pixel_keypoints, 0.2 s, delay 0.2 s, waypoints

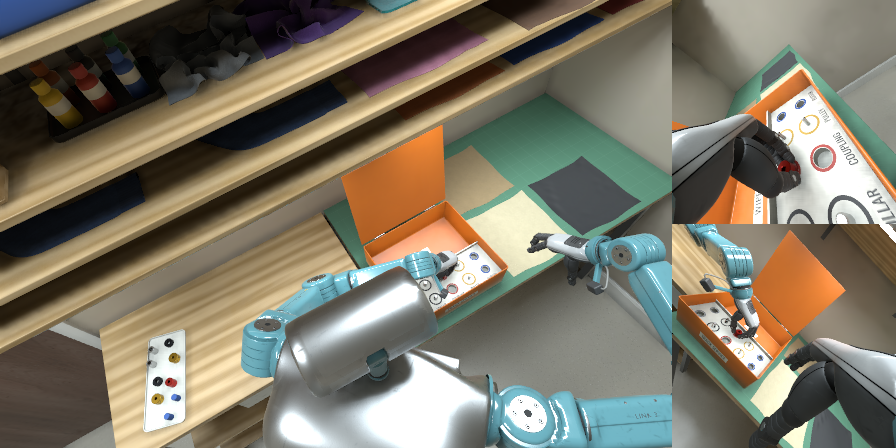R 536 100 937, 16 54 83, -55 -65 53, 96, tips 15 -12 123, 21 106 124, 4 106 125. L 336 157 1171, 16 54 82, -72 64 -28, 14, tips 15 -30 124, 21 -57 125, 3 -62 125. Base. Camera 1178, -16 -54 -83

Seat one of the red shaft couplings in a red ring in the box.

R730522500733584500694535500 L609547500602581500611567502t500503500i499498500m500497500 B500500500
